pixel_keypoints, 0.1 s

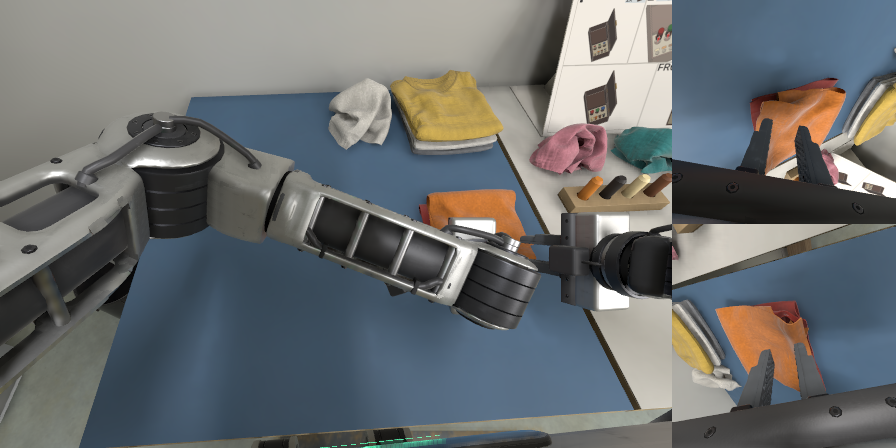R 289 41 487, -18 -1 98, 1 100 1, 24. L 183 44 487, 23 -4 97, 0 -100 -4, 26. Base. Head -5 55. Camera 545, 0 -57 -82

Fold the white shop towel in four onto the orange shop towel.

R787544443699516460700562455 L638551447624515463624568456 B500500500
